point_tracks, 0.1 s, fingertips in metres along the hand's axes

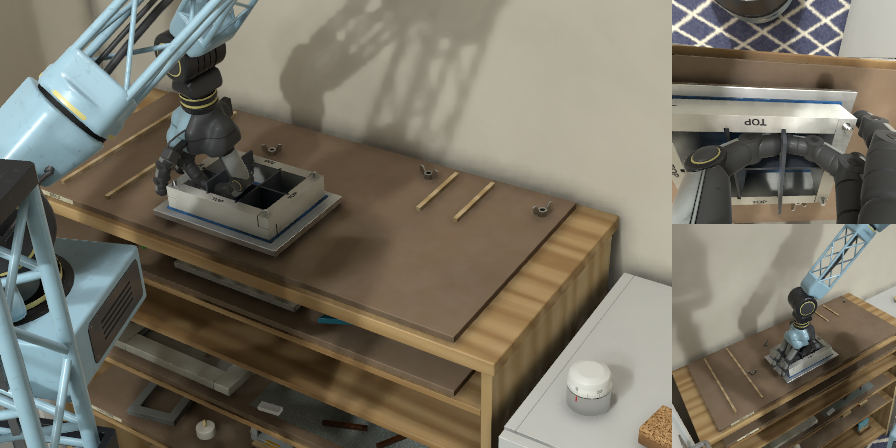R -199 -52 1865, 7 77 64, -83 -31 46, 0, tips 0 -13 157, 30 95 176, 0 8 159, -30 103 174. Camera 1010, -6 -84 -54
0: (205.0, 132.8, 1.788)
1: (220.4, 193.5, 1.860)
2: (211.0, 190.0, 1.870)
3 thumb: (0.000, -0.013, 0.157)
4 index: (0.030, 0.095, 0.176)
5 middle: (0.000, 0.008, 0.159)
6 ring: (-0.030, 0.103, 0.174)

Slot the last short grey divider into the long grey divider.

0: (205.5, 133.8, 1.791)
1: (220.9, 194.4, 1.863)
2: (211.3, 190.8, 1.872)
3 thumb: (0.000, 0.001, 0.149)
4 index: (0.030, 0.094, 0.176)
5 middle: (0.000, -0.015, 0.142)
6 ring: (-0.030, 0.108, 0.170)
